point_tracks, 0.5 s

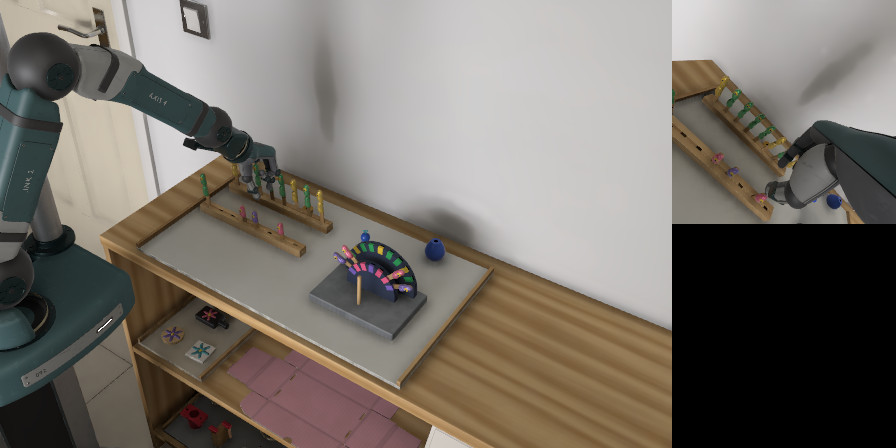R -154 -74 1589, 9 81 58, 60 -51 61, 13, tips 15 27 125, 15 66 125, 6 44 74. Base. Camera 1075, 0 -79 -62
0: (253.2, 138.1, 1.519)
1: (256.9, 191.6, 1.578)
2: (267.2, 184.1, 1.599)
3: (0.015, 0.027, 0.125)
4: (0.015, 0.066, 0.125)
5: (0.006, 0.044, 0.074)
base: (0.000, 0.000, 0.000)

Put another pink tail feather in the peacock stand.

0: (266.9, 163.3, 1.545)
1: (271.3, 215.9, 1.601)
2: (281.2, 208.4, 1.622)
3: (0.015, 0.028, 0.124)
